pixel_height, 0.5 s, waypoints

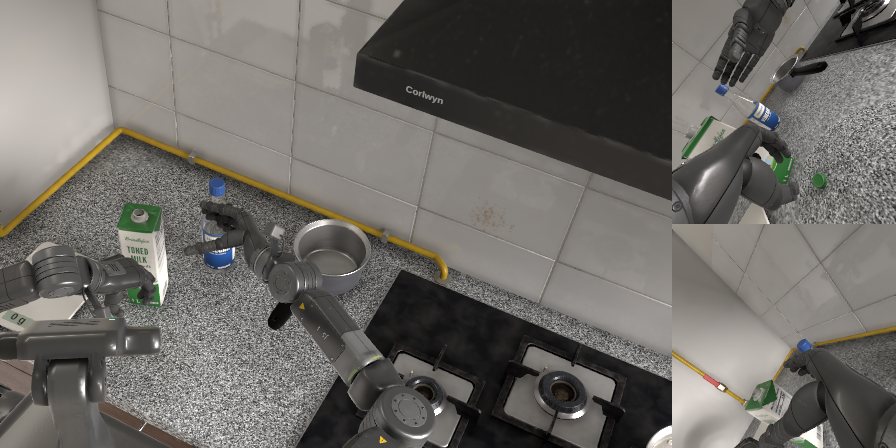R -159 1083 1038, -97 17 14, 14 0 99, 96, tips 15 -10 124, 21 103 125, 4 104 126, -13 105 122, -28 103 103. L -282 1226 969, 0 99 15, -75 10 -66, 35, tips 15 -21 125, 23 -72 126, 6 -71 125, -10 -40 66, -21 -39 60. Camera 1330, 6 71 70, 100 -8 0

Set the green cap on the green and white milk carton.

R199227247t500500500i500501500m500500500r500500500l500501500 L134323045483455497501t500500500i500500500m500500500r500500500l500500500
